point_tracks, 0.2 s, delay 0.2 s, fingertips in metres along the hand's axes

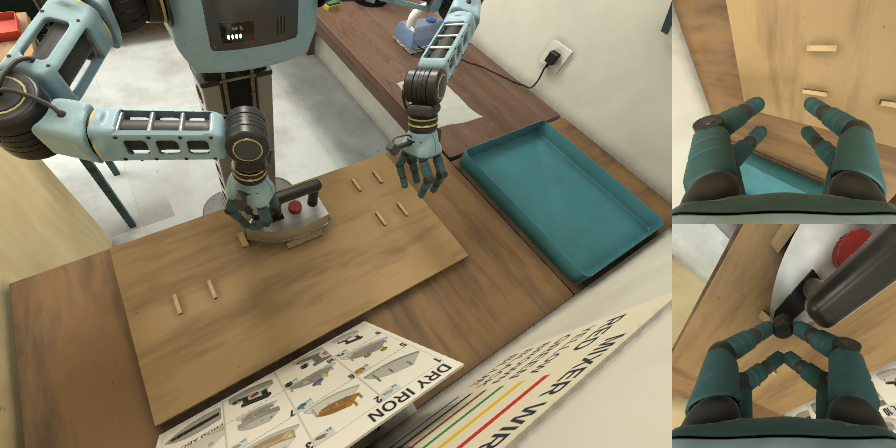R -173 -11 695, -16 58 80, 95 30 -3, 16, tips 19 -17 131, 19 15 131, -19 6 128, -19 -6 128. L 194 -91 776, 9 81 57, -50 -46 73, 40, tips 19 28 131, 19 -28 131, -19 -28 131, -19 28 131. Base. Camera 1507, 13 -54 -83
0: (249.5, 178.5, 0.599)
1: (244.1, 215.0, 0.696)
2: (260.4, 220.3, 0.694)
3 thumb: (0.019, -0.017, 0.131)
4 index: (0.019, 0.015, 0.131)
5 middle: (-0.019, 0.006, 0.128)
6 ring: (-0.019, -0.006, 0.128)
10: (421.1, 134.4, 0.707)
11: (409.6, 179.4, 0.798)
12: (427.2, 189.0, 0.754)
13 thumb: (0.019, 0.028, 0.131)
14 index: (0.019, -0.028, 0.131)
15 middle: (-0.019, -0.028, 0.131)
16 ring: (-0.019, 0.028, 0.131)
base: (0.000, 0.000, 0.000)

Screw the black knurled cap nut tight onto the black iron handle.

0: (248.8, 179.4, 0.601)
1: (247.5, 217.0, 0.698)
2: (257.1, 220.1, 0.697)
3 thumb: (0.019, -0.006, 0.127)
4 index: (0.019, -0.001, 0.124)
5 middle: (-0.019, 0.000, 0.124)
6 ring: (-0.019, 0.000, 0.125)
10: (421.1, 134.4, 0.707)
11: (409.5, 179.4, 0.798)
12: (427.2, 189.1, 0.753)
